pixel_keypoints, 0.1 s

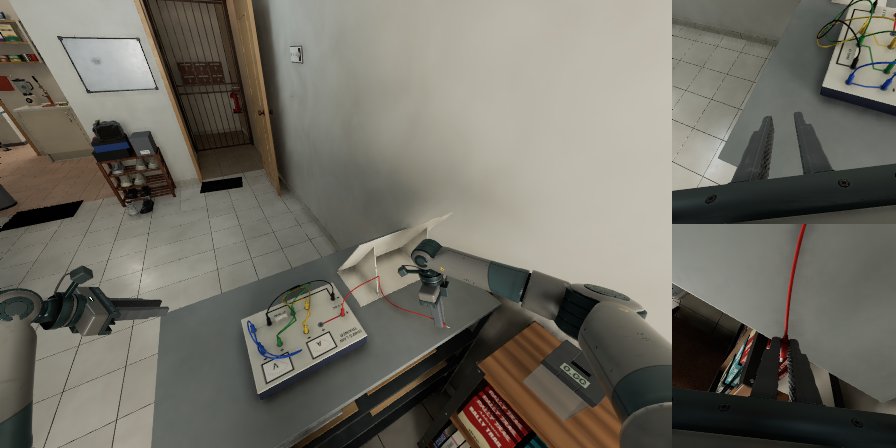R 337 314 781, 30 88 37, 57 -47 68, 11. L -476 225 643, 38 28 88, 83 33 -46, 28. Base. Camera 766, 0 -81 -59

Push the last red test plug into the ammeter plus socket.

R607577444606628453607621447 L268626499328631496318616502 B500500500
